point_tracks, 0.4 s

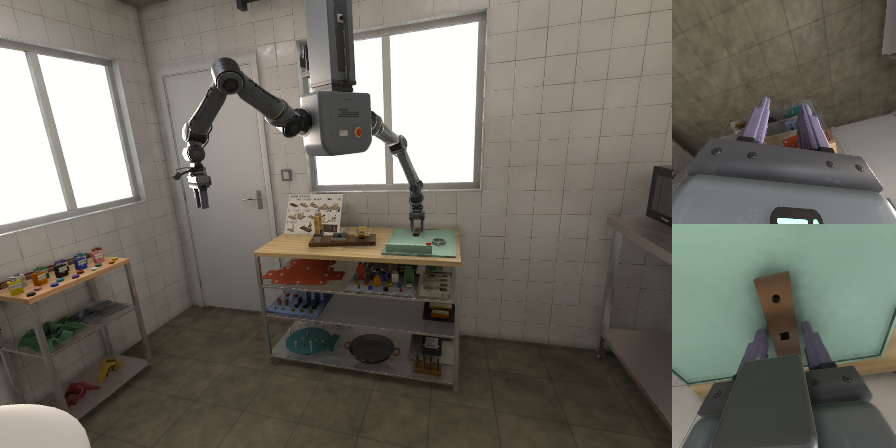R 526 37 2209, 7 97 25, -94 -2 34, 50. L -550 -78 1406, 7 97 25, -68 -14 72, 40. Base. Camera 655, -7 -97 -25
0: (416.0, 210.7, 2.180)
1: (421.7, 228.9, 2.197)
2: (410.6, 228.6, 2.221)
10: (196.7, 174.9, 1.376)
11: (198.7, 203.4, 1.427)
12: (204.5, 204.8, 1.384)
base: (0.000, 0.000, 0.000)

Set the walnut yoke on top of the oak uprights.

0: (416.1, 212.0, 2.182)
1: (421.7, 230.2, 2.201)
2: (410.7, 229.8, 2.225)
10: (196.7, 174.9, 1.376)
11: (198.8, 203.4, 1.428)
12: (204.5, 204.8, 1.384)
